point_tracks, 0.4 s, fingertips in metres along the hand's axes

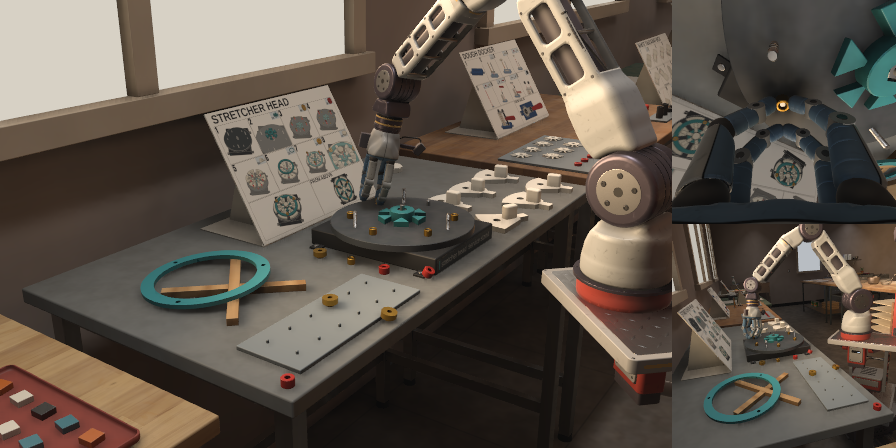R 80 -62 1679, -20 93 30, 5 31 -95, 10, tips 18 -14 146, 18 12 146, -18 4 146, -18 -7 146. Base. Camera 584, -2 -94 -34
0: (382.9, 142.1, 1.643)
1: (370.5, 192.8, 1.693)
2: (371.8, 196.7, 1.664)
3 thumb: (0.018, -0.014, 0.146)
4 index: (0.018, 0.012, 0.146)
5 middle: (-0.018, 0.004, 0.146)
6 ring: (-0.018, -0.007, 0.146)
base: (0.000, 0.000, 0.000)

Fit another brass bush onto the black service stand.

0: (382.9, 143.6, 1.644)
1: (370.4, 194.0, 1.696)
2: (371.8, 198.4, 1.664)
3 thumb: (0.018, -0.017, 0.145)
4 index: (0.018, 0.014, 0.146)
5 middle: (-0.018, 0.006, 0.146)
6 ring: (-0.018, -0.009, 0.145)
